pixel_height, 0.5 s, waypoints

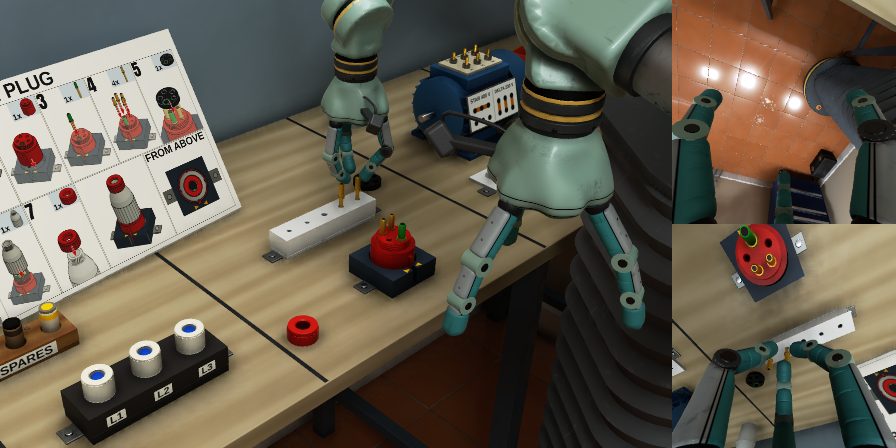R 35 612 1134, 0 100 0, -97 0 24, 17, tips 0 -17 147, 14 8 146, -14 8 146. L 168 424 589, 0 100 0, -7 0 100, 142, tips 0 82 147, 71 -41 147, -71 -41 147. Camera 729, 1 53 85, 100 -2 0

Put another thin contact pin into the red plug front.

R341169097500507501499t500500500i500500500m500500500 L531285305
